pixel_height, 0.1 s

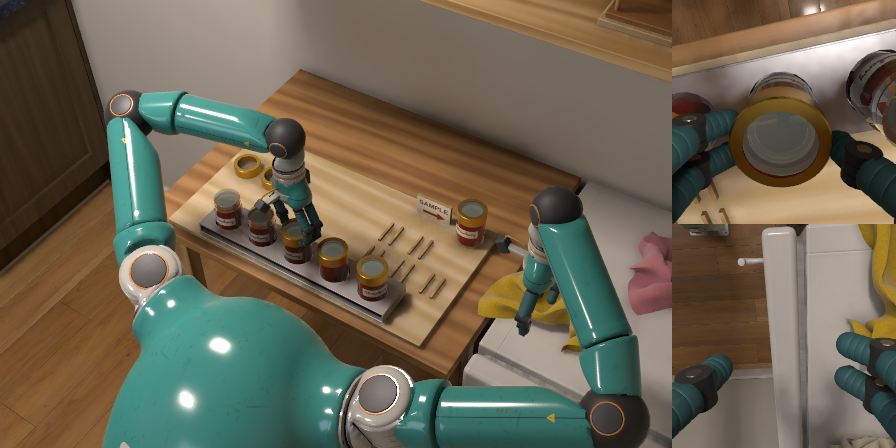R 278 1170 886, 0 100 0, 56 0 83, 63, tips 0 -41 146, 12 40 146, -12 40 147. L -129 1274 1178, 1 100 0, -66 0 75, 51, tips 0 33 145, 12 -35 146, -12 -34 146. Base. Camera 1383, -3 73 68, 100 4 0

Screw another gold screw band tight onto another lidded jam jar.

R534309212500500500501t500500500i500500500m500500500 L295228108500525500485t500467488i500528492m500528492 B500500500
